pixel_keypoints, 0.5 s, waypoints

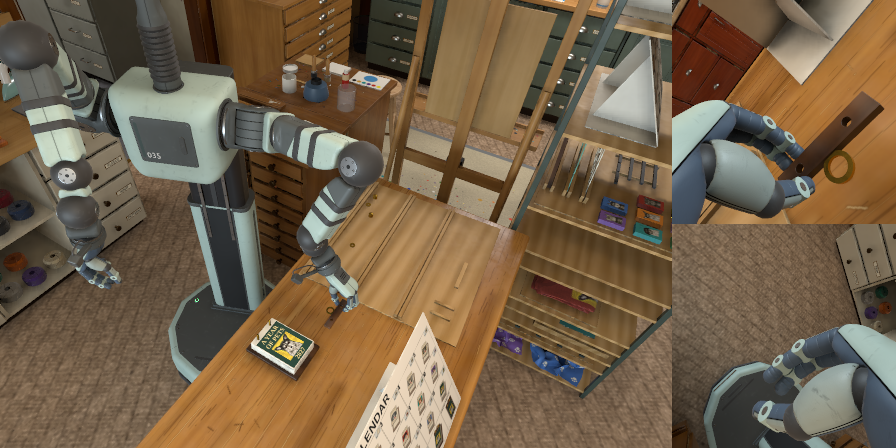R -496 126 955, 47 68 57, -87 25 42, 14, tips 12 25 105, 20 52 105, 6 52 105, -8 34 55. L 16 214 1145, -4 72 70, -87 -37 32, 14, tips 12 -26 104, 20 -52 105, 6 -52 105, -8 -31 51. Base. Camera 1048, 4 -71 -71

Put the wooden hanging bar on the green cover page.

R232532500282581498270587501m500500500r500500500 L444586467443627467449632471t501490497i499506498m499505498r500500499 B500500500
